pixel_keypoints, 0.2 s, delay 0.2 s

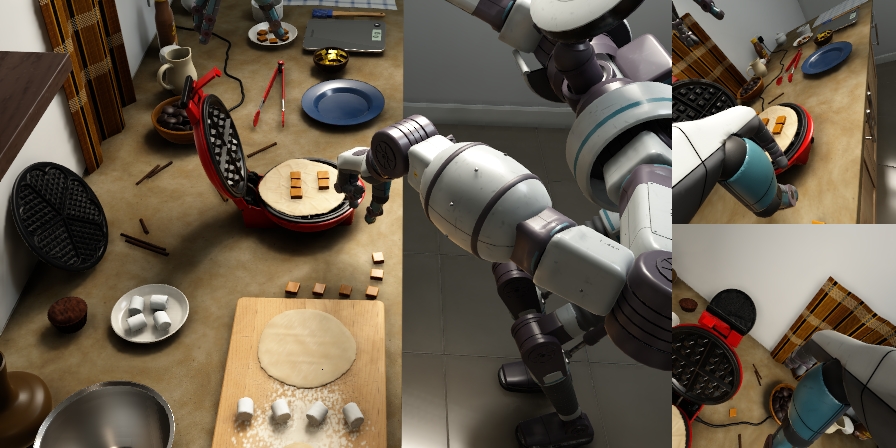R -181 -367 1419, 0 74 67, -100 6 -6, 119, tips 21 -14 152, 30 130 154, 6 130 155. L 48 -31 1378, -2 73 68, 62 55 -56, 14, tips 22 -33 153, 23 -82 155, 8 -54 93. Camera 999, 0 -74 -67

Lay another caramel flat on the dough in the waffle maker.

R399132500441211500369216500 L544443493543527490539505497t500500500i500500500m500500499
